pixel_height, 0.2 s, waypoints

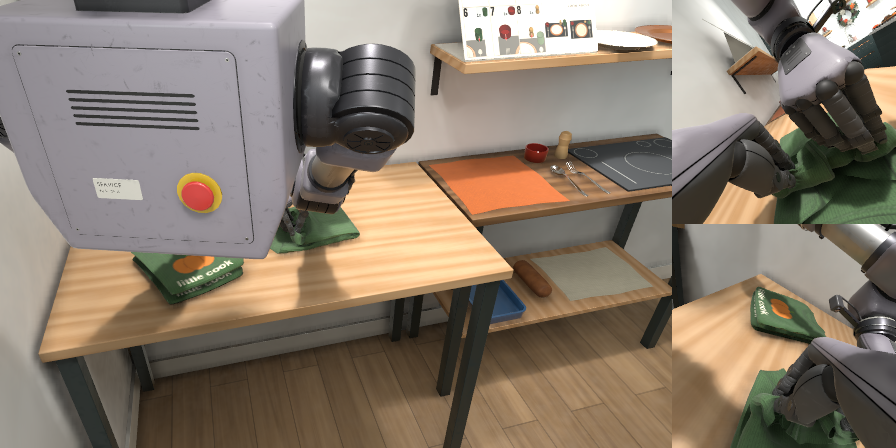R -104 709 1060, 4 99 -10, -99 3 -14, 0, tips 13 38 124, 21 50 125, 5 52 126, -11 47 121, -28 48 109. L -144 708 1164, 41 91 11, -79 41 -46, 0, tips 14 -38 125, 21 -52 126, 5 -53 126, -11 -48 122, -28 -49 109. Base. Camera 756, 0 55 84, 100 -1 0

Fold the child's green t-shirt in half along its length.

R290231043499501503500t507531485i498481491m500489494r501500500l500500500 L279209044498500504500t506464482i498520491m500509495r500500500l500500500 B500500500
